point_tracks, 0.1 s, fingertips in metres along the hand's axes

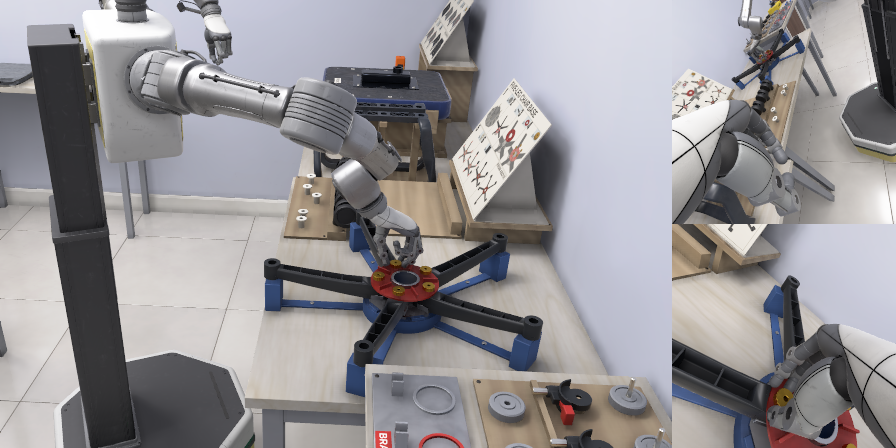R 133 80 1487, -4 88 47, 99 -1 12, 22, tips 15 30 134, 28 66 136, 7 70 135, -11 44 71. L -381 -515 2120, -4 89 46, -54 -40 74, 4, tips 17 -36 122, 19 -66 124, 7 -47 80, -11 -43 71. Base. Camera 1620, 4 -89 -46
0: (399.1, 211.1, 1.431)
1: (385.3, 258.9, 1.485)
2: (403.6, 258.5, 1.489)
3 thumb: (0.015, 0.030, 0.134)
4 index: (0.028, 0.066, 0.136)
5 middle: (0.007, 0.070, 0.135)
6 ring: (-0.011, 0.044, 0.071)
10: (214.1, 23.7, 2.065)
11: (214.4, 61.3, 2.129)
12: (217.4, 63.0, 2.111)
13 thumb: (0.017, -0.036, 0.122)
14 index: (0.019, -0.066, 0.124)
15 middle: (0.007, -0.047, 0.080)
16 ring: (-0.011, -0.043, 0.071)
base: (0.000, 0.000, 0.000)

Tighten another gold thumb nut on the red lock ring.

0: (399.4, 212.7, 1.429)
1: (387.1, 258.8, 1.490)
2: (403.2, 262.3, 1.479)
4 index: (0.026, 0.057, 0.135)
6 ring: (-0.011, 0.043, 0.071)
10: (214.3, 23.7, 2.065)
11: (214.6, 61.4, 2.129)
12: (217.6, 63.0, 2.112)
14 index: (0.018, -0.065, 0.124)
